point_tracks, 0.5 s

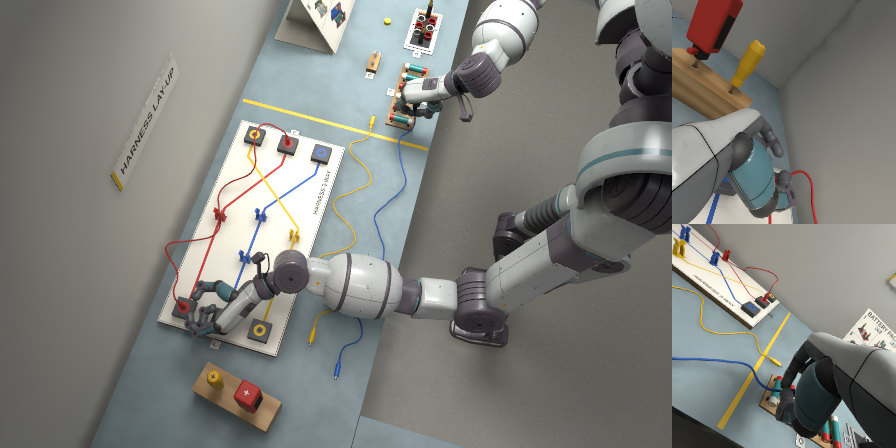R 212 -302 1706, -7 30 95, -96 -28 2, 0, tips 23 45 133, 28 64 136, 9 54 87. L -338 190 1446, -93 -9 35, 19 -94 28, 14, tips 24 -34 133, 26 -82 135, 9 -55 93. Base. Camera 1495, 4 -41 -91
0: (421.3, 90.1, 1.592)
1: (416.1, 113.3, 1.705)
2: (409.0, 111.3, 1.706)
3: (0.023, 0.045, 0.133)
4: (0.028, 0.064, 0.136)
5: (0.009, 0.054, 0.087)
10: (234.3, 312.2, 1.404)
11: (190.6, 298.1, 1.451)
12: (186.9, 312.2, 1.441)
13: (0.024, -0.034, 0.133)
14: (0.026, -0.082, 0.135)
15: (0.009, -0.055, 0.093)
base: (0.000, 0.000, 0.000)

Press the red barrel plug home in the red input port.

0: (421.5, 90.1, 1.591)
1: (416.2, 113.3, 1.705)
2: (409.1, 111.3, 1.705)
3: (0.025, 0.049, 0.132)
4: (0.029, 0.059, 0.133)
5: (0.009, 0.054, 0.088)
10: (232.5, 312.4, 1.425)
11: (187.7, 297.8, 1.464)
12: (184.2, 312.1, 1.455)
13: (0.024, -0.034, 0.134)
